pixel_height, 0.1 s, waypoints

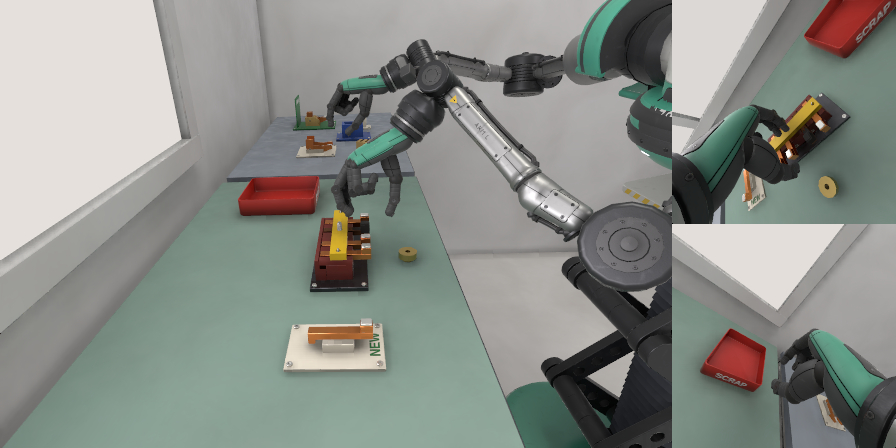R 0 207 958, -42 90 6, -89 -43 15, 15, tips 15 25 124, 15 68 125, 6 44 74, -10 40 66, -21 39 60. L 43 282 652, -4 98 -17, 99 1 -15, 53, tips 15 -14 124, 24 -81 125, 6 -81 125, -10 -40 66, -22 -39 60. Base. Camera 378, -2 43 90, 100 5 0

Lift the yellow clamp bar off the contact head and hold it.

R339125171500500500499t500500500i500500500r500500500l500500500 L353206100510497499493t500497500i500505500m500505500r500500500l500500500 B500500500
